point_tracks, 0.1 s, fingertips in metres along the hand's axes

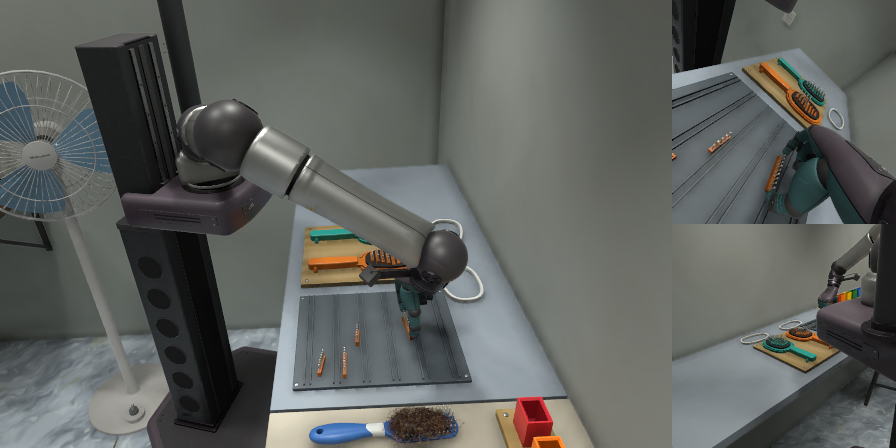R 133 174 926, 6 87 49, -14 -48 86, 38, tips 15 10 124, 15 83 125, 6 43 74, -10 40 66, -22 39 59. Base. Camera 647, -6 -87 -49
0: (408.1, 263.0, 0.866)
1: (411.2, 326.9, 0.901)
2: (403.0, 306.8, 0.951)
3 thumb: (0.015, 0.010, 0.124)
4 index: (0.015, 0.083, 0.125)
5 middle: (0.006, 0.043, 0.074)
6 ring: (-0.010, 0.040, 0.066)
7 little: (-0.022, 0.039, 0.059)
base: (0.000, 0.000, 0.000)

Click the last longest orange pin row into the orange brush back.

0: (407.7, 265.8, 0.869)
1: (410.9, 329.3, 0.904)
2: (402.8, 309.3, 0.953)
5 middle: (0.007, 0.043, 0.074)
7 little: (-0.021, 0.039, 0.059)
